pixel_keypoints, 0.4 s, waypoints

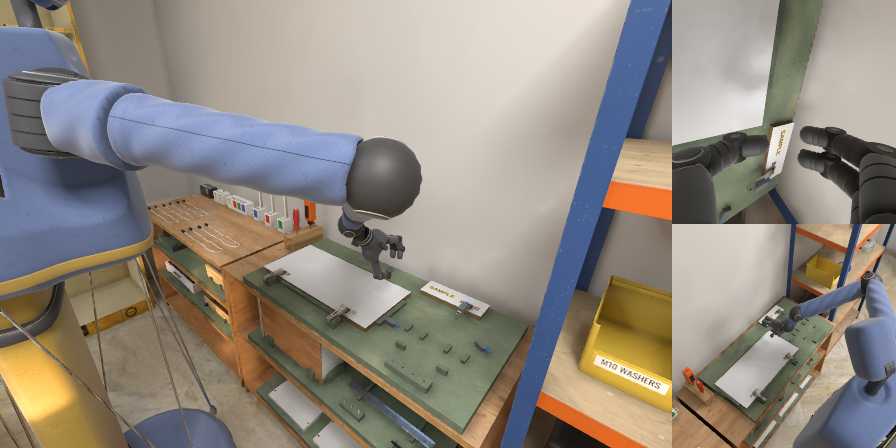R 203 138 1153, 61 52 61, 41 -85 31, 34, tips 0 -29 159, 15 27 160, -15 28 160. Base. Camera 751, -1 -91 -40

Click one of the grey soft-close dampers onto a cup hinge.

R573562419586603416597583409t500499500i500500500m500501500 B500500500
